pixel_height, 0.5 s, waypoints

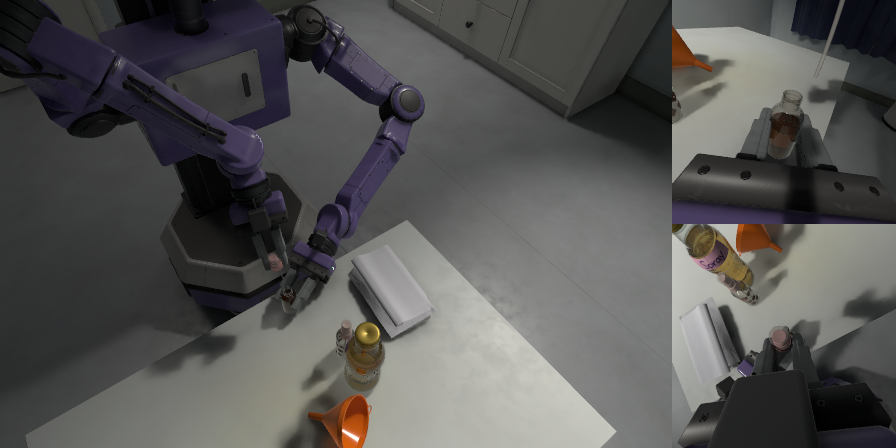R -114 673 441, 24 84 -49, -96 13 -26, 22. L -100 809 426, -50 24 -83, -86 0 52, 32. Camera 845, 0 79 62, 100 0 0

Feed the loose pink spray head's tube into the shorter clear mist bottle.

R281262165478485507478 L287300036500500500490
